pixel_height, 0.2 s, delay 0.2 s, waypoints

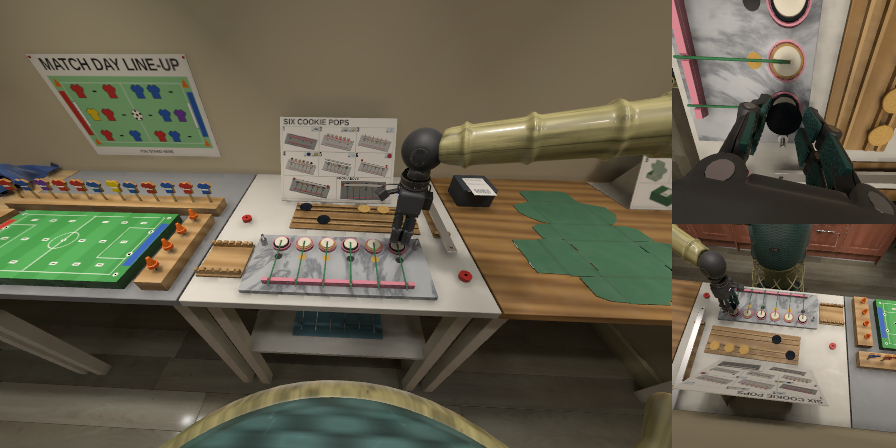R 178 418 450, -1 100 1, 29 -1 96, 43. Camera 502, 0 66 76, 100 0 0

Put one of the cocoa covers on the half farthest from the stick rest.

R400232077500499499497
